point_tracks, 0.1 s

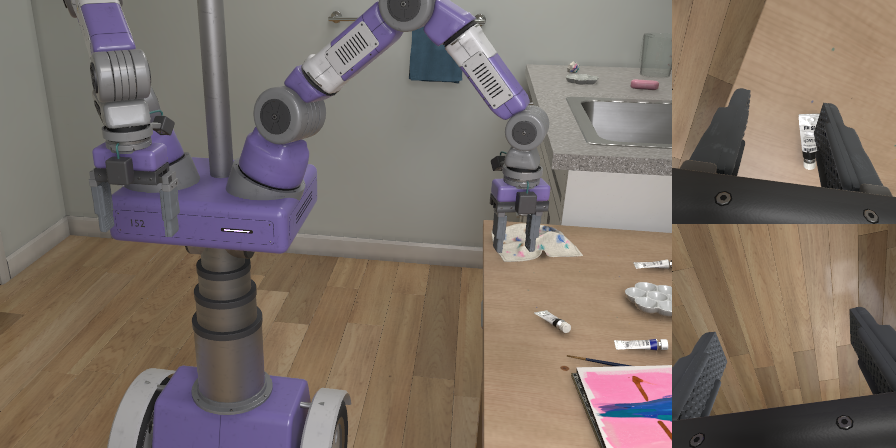R -297 0 1060, 0 92 39, 98 7 -17, 94. L 334 37 1319, 0 92 39, 100 -3 7, 50. Camera 667, 0 -92 -39
0: (128.5, 146.4, 1.013)
1: (102.8, 220.4, 1.070)
2: (173.4, 225.9, 1.050)
10: (520.1, 182.4, 1.272)
11: (531.6, 242.2, 1.321)
12: (494.8, 243.2, 1.316)

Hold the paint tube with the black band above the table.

0: (128.4, 146.4, 1.013)
1: (102.7, 220.4, 1.070)
2: (173.3, 225.8, 1.050)
10: (538.5, 203.9, 1.247)
11: (549.1, 263.2, 1.300)
12: (513.4, 266.4, 1.288)
